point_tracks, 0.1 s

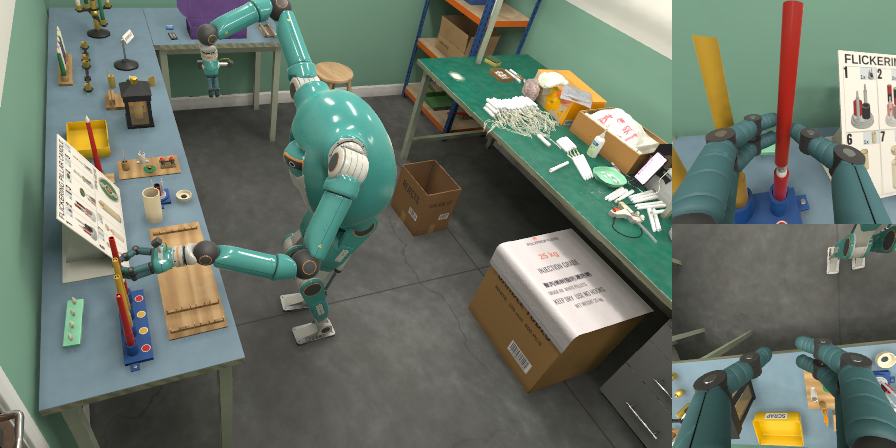R -478 -520 1903, -10 63 77, 25 77 -59, 26, tips 0 -22 145, 12 21 146, -12 21 146. L -600 111 1355, -98 12 -14, -18 -70 69, 10, tips 0 14 145, 12 -13 146, -12 -14 146. Base. Camera 1260, 14 -72 -67
0: (209.3, 62.4, 1.811)
1: (211.8, 86.0, 1.917)
2: (212.9, 93.1, 1.890)
3: (0.000, -0.022, 0.145)
4: (0.012, 0.021, 0.146)
5: (-0.012, 0.021, 0.146)
10: (163.6, 257.3, 1.372)
11: (119.7, 259.0, 1.366)
12: (118.4, 267.2, 1.345)
13: (0.000, 0.014, 0.145)
14: (0.012, -0.013, 0.146)
15: (-0.012, -0.014, 0.146)
base: (0.000, 0.000, 0.000)

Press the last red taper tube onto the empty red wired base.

0: (209.4, 62.4, 1.811)
1: (211.8, 86.0, 1.917)
2: (212.9, 93.1, 1.890)
10: (163.8, 259.0, 1.378)
11: (120.0, 262.1, 1.369)
12: (119.1, 267.5, 1.355)
13: (0.000, -0.011, 0.132)
14: (0.012, 0.007, 0.137)
15: (-0.012, 0.005, 0.138)
